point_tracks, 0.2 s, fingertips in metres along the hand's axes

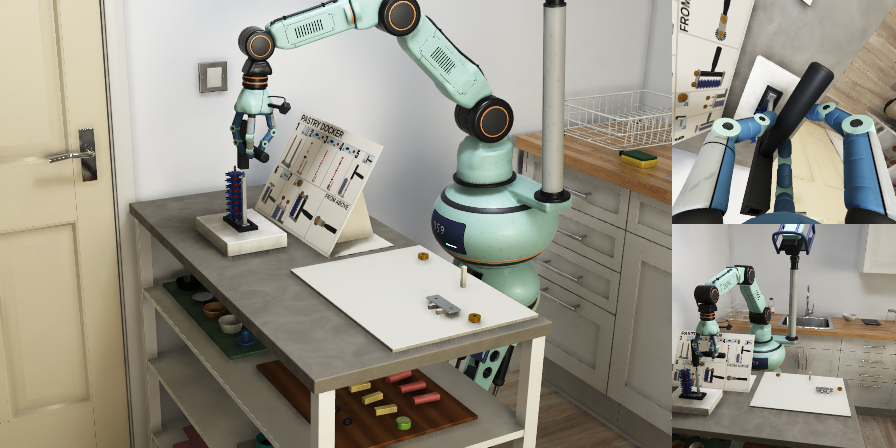R -199 -179 2295, -6 94 32, -89 9 -44, 38, tips 0 -17 146, 30 17 146, -25 15 147. Base. Camera 1717, 1 -94 -33
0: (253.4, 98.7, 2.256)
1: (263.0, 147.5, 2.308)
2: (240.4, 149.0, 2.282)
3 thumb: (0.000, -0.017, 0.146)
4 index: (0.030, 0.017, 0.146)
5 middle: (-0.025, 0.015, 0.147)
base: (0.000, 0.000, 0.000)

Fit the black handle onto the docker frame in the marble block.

0: (253.5, 100.3, 2.257)
1: (260.1, 149.2, 2.306)
2: (243.4, 150.3, 2.287)
3 thumb: (0.000, -0.001, 0.139)
4 index: (0.027, 0.008, 0.144)
5 middle: (-0.020, 0.003, 0.143)
